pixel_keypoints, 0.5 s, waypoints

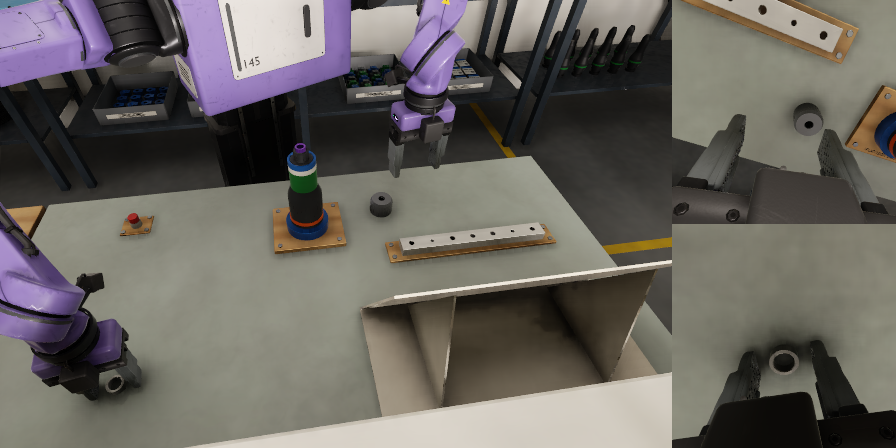R -330 234 596, 1 69 72, -95 23 -20, 50. L 146 -111 744, 2 69 72, -95 23 -20, 70. Base. Camera 601, -2 -69 -72

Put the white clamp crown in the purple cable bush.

R238676498285730490270736507 L586322500 B500500500
